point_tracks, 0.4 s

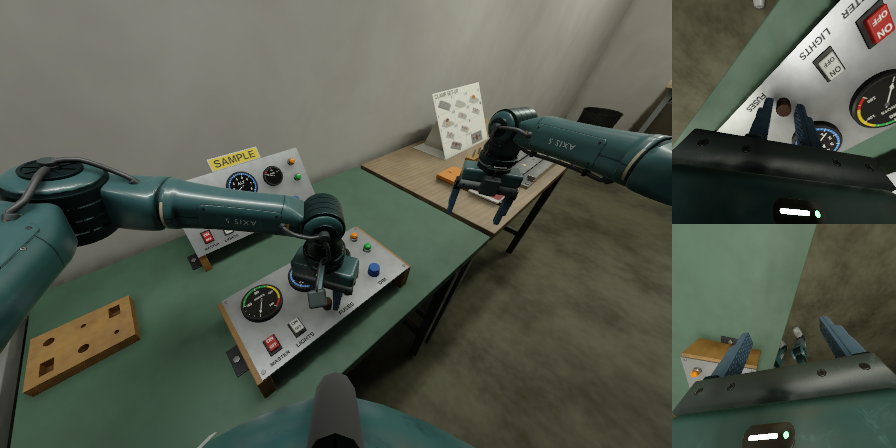R 333 -26 602, 0 77 63, 92 25 -30, 94. L -18 153 498, 1 77 64, -95 -19 24, 30. Base. Head 0 40. Camera 532, 0 -77 -64
0: (492.0, 167.2, 0.526)
1: (447.3, 207.1, 0.619)
2: (498.4, 218.1, 0.585)
10: (323.9, 259.0, 0.421)
11: (314.3, 296.0, 0.504)
12: (337.9, 302.7, 0.491)
base: (0.000, 0.000, 0.000)
head: (-0.002, 0.698)

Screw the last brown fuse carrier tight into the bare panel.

0: (492.1, 167.1, 0.525)
1: (447.4, 207.1, 0.619)
2: (498.5, 218.0, 0.584)
10: (323.9, 259.2, 0.420)
11: (321.3, 298.1, 0.500)
12: (330.8, 300.7, 0.495)
